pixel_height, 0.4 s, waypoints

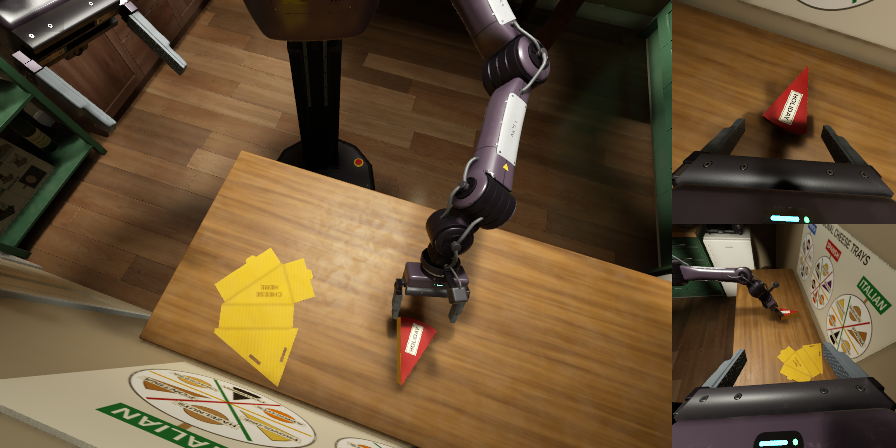R -229 287 289, 67 61 -42, -43 -14 -89, 110. L 195 667 66, -4 82 -57, -100 0 6, 110. Base. Camera 750, 1 93 37, 100 -2 0

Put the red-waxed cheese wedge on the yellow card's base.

R141088463500500500500 L416330023 B500500500
